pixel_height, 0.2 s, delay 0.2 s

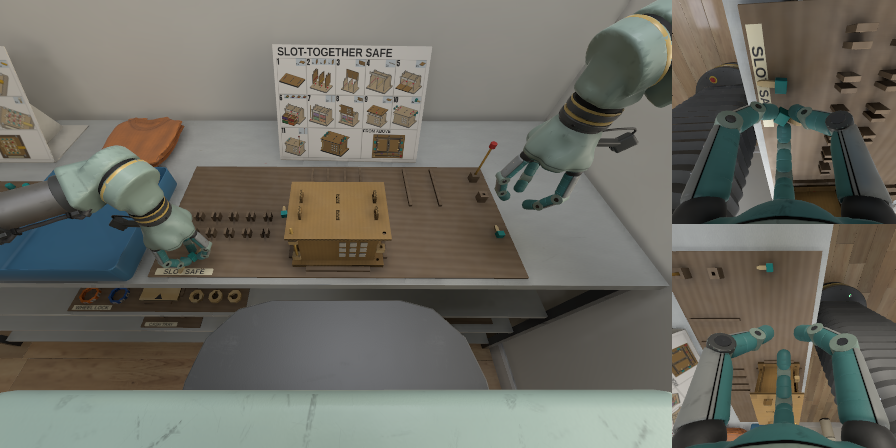R 335 364 325, 0 100 0, -51 0 -86, 28, tips 0 -22 147, 19 11 147, -19 11 146. L -319 519 285, 0 100 1, -46 -1 89, 15, tips 0 15 146, 14 -8 145, -14 -8 145. Base. Head 0 54. Camera 561, 0 82 58, 100 0 0

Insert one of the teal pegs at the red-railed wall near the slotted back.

R518193197500500500501t500500500i500500500m500500500 L176232123500502500486t500497499i495502498m504502498 B500500500
